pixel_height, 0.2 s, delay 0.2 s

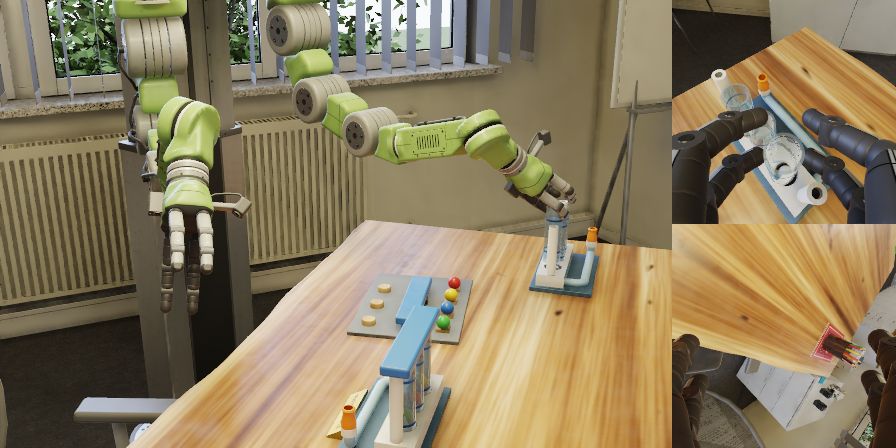R -213 416 973, 4 71 -71, 30 -68 -67, 126, tips 18 -74 147, 18 74 147, -18 74 147, -18 -74 147. L 428 482 1497, 67 65 36, 47 1 -88, 26, tips 18 21 146, 18 -21 146, -18 -23 147, -18 23 147. Base. Camera 652, -1 33 95, 100 3 0

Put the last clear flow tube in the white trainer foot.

R184284236t500500500i500500500m500500500r500500500 L559204167499501500501t500500500i500500500m500512497r500489497
